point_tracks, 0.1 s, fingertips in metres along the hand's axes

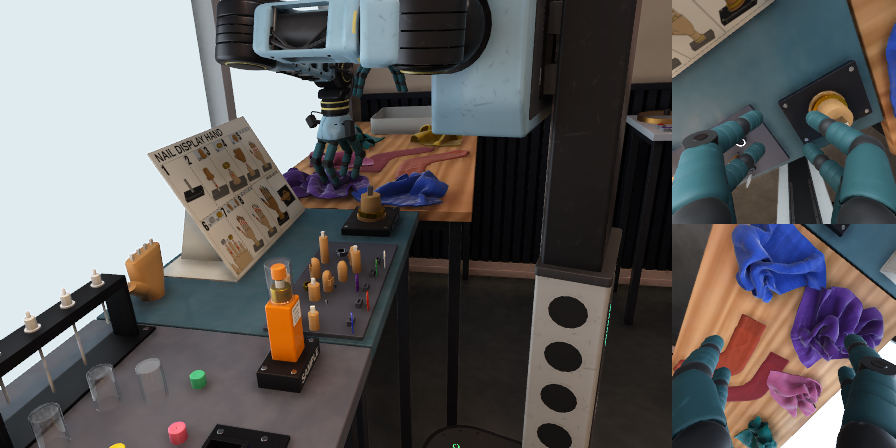R 120 -369 1369, 7 93 36, -96 16 -24, 112, tips 19 -66 131, 19 66 131, -19 66 131, -19 -66 131. L 8 -108 1098, 7 93 36, 73 -29 62, 40, tips 19 29 131, 19 -28 131, -19 -28 131, -19 28 131. Base. Camera 1275, -7 -93 -36
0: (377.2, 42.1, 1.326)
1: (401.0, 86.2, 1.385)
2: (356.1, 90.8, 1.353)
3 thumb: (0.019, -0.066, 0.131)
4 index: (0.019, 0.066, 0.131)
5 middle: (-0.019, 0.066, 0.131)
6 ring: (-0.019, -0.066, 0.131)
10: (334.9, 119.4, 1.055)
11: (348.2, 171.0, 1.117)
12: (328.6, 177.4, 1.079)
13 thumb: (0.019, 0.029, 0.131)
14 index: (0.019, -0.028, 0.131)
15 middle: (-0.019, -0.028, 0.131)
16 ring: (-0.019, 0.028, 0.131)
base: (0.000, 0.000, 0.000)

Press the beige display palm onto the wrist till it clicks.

0: (377.3, 42.1, 1.327)
1: (401.2, 86.1, 1.385)
2: (356.3, 90.8, 1.354)
10: (313.4, 118.2, 1.014)
11: (323.3, 172.1, 1.077)
12: (312.5, 178.5, 1.035)
13 thumb: (0.019, 0.025, 0.130)
14 index: (0.019, -0.025, 0.130)
15 middle: (-0.019, -0.025, 0.130)
16 ring: (-0.019, 0.025, 0.130)
